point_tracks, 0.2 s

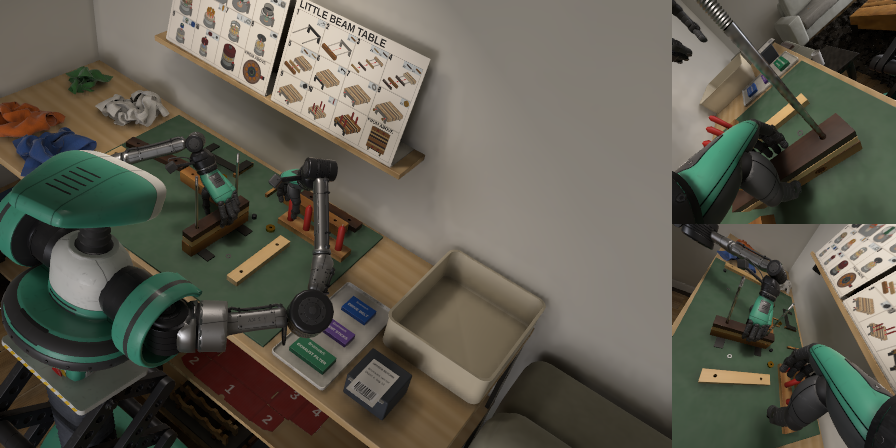R -120 -46 1730, -14 73 67, -43 -65 62, 52, tips 15 13 124, 21 80 125, 4 80 125, -13 81 122, -27 83 110. L -341 -20 1931, -14 74 66, -75 -51 41, 51, tips 15 -14 124, 21 -80 125, 4 -80 125, -13 -80 122, -27 -81 109. Base. Camera 2232, 14 -73 -67
0: (292.1, 167.8, 1.649)
1: (293.2, 214.0, 1.707)
2: (282.2, 195.9, 1.752)
3: (0.015, 0.013, 0.124)
4: (0.021, 0.080, 0.125)
5: (0.004, 0.080, 0.125)
6: (-0.013, 0.081, 0.122)
7: (-0.027, 0.083, 0.110)
10: (215.9, 183.3, 1.851)
11: (206.4, 209.7, 1.946)
12: (223.5, 222.5, 1.916)
13: (0.015, -0.014, 0.124)
14: (0.021, -0.080, 0.125)
15: (0.004, -0.080, 0.125)
16: (-0.013, -0.080, 0.122)
17: (-0.027, -0.081, 0.109)
base: (0.000, 0.000, 0.000)

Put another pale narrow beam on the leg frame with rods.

0: (292.1, 167.7, 1.650)
1: (293.2, 213.9, 1.707)
2: (282.1, 195.8, 1.753)
4: (0.021, 0.081, 0.125)
6: (-0.013, 0.080, 0.122)
7: (-0.027, 0.083, 0.109)
10: (216.0, 183.2, 1.851)
11: (206.4, 209.6, 1.946)
12: (223.6, 222.4, 1.916)
13: (0.016, -0.013, 0.124)
14: (0.021, -0.081, 0.125)
15: (0.004, -0.081, 0.125)
16: (-0.013, -0.081, 0.121)
17: (-0.027, -0.082, 0.109)
